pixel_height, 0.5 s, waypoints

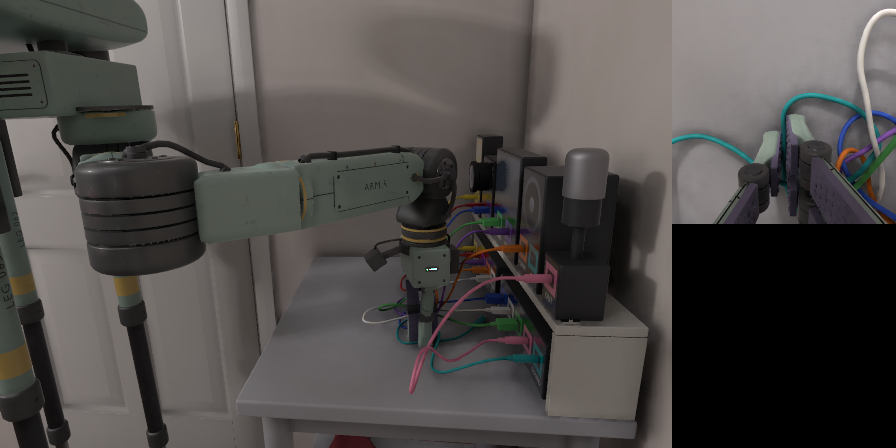R 119 333 583, 1 100 0, -6 0 100, 3. Base. Camera 350, -1 26 97, 100 4 0

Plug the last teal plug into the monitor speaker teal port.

R411330023500500500497 B500500500
